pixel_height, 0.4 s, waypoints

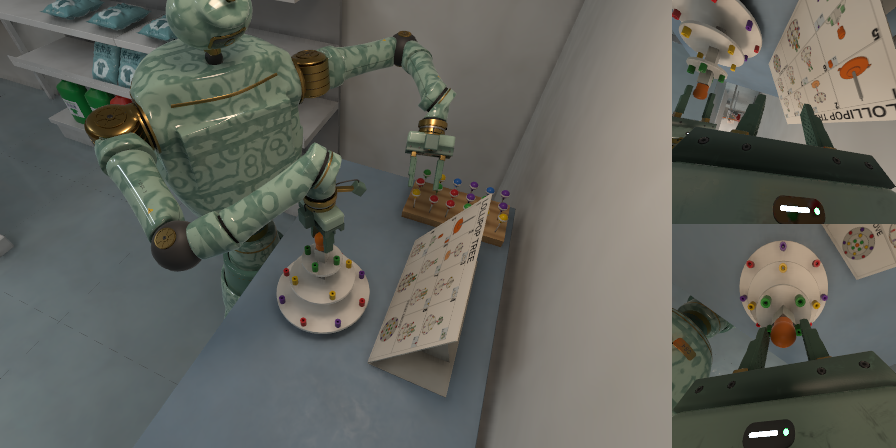R -27 644 530, 1 100 1, 54 0 -84, 44. L 220 607 678, -15 68 -72, 98 1 -19, 50. Base. Camera 892, 1 74 67, 100 -1 0

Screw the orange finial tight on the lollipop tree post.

R321239248500502500456 L422183285 B500500500
